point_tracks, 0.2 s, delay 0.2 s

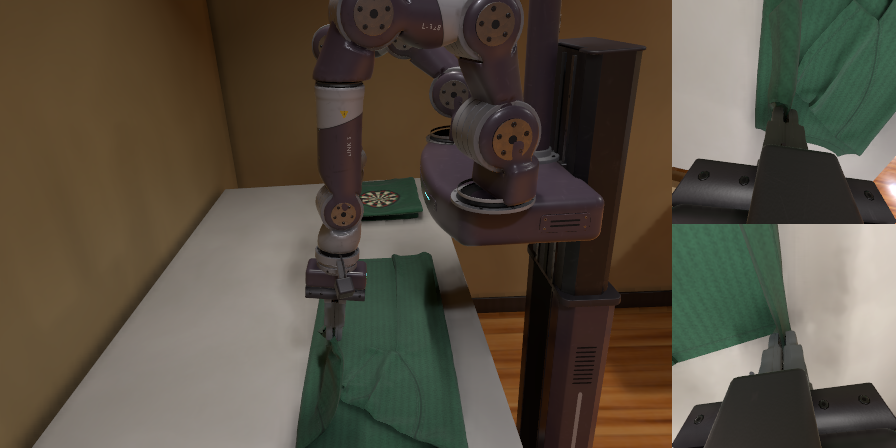R 1 42 1351, -17 87 46, -98 -18 -2, 6. L -3 179 859, -3 92 38, 100 5 -4, 4. Base. Camera 657, -8 -91 -40
0: (343.4, 198.1, 1.296)
1: (340.2, 239.6, 1.351)
2: (330.5, 237.8, 1.351)
10: (335.7, 265.8, 0.813)
11: (340.4, 329.7, 0.859)
12: (326.2, 328.8, 0.860)
base: (0.000, 0.000, 0.000)

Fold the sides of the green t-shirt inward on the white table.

0: (351.8, 202.4, 1.298)
1: (346.4, 243.2, 1.355)
2: (336.3, 240.9, 1.353)
10: (367.5, 281.9, 0.823)
11: (368.4, 344.7, 0.867)
12: (356.3, 343.8, 0.868)
